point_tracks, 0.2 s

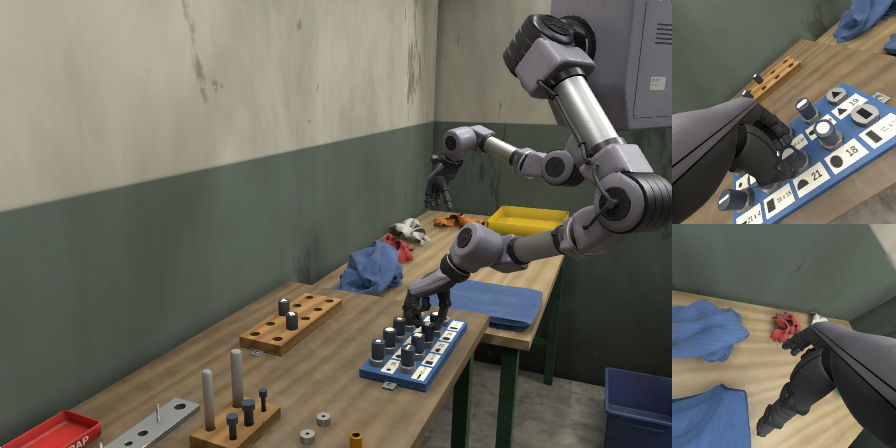R 322 -59 1825, 8 99 14, -37 -10 92, 96, tips 15 -12 123, 26 105 124, 5 106 125, -16 106 122, -40 102 103. L 200 213 1273, 1 97 26, 87 12 -48, 26, tips 14 -25 125, 22 -66 126, 5 -65 125, -12 -43 55, -28 -40 51. Base. Camera 585, 0 -97 -24
0: (436.1, 165.6, 1.808)
1: (448.4, 205.4, 1.771)
2: (428.6, 202.8, 1.879)
3: (0.015, -0.012, 0.123)
4: (0.026, 0.105, 0.124)
5: (0.005, 0.106, 0.125)
6: (-0.016, 0.106, 0.122)
7: (-0.040, 0.102, 0.103)
10: (428.3, 268.4, 1.242)
11: (436.8, 322.7, 1.262)
12: (416.9, 318.5, 1.284)
13: (0.014, -0.025, 0.125)
14: (0.022, -0.066, 0.126)
15: (0.005, -0.065, 0.125)
16: (-0.012, -0.043, 0.055)
17: (-0.028, -0.040, 0.051)
base: (0.000, 0.000, 0.000)

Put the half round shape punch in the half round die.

0: (436.0, 165.6, 1.808)
1: (448.3, 205.4, 1.771)
2: (428.6, 202.8, 1.879)
10: (423.7, 254.7, 1.240)
11: (435.6, 309.9, 1.256)
12: (409.3, 304.8, 1.285)
13: (0.014, -0.017, 0.125)
14: (0.023, -0.075, 0.126)
15: (0.005, -0.075, 0.125)
16: (-0.012, -0.042, 0.060)
17: (-0.027, -0.038, 0.056)
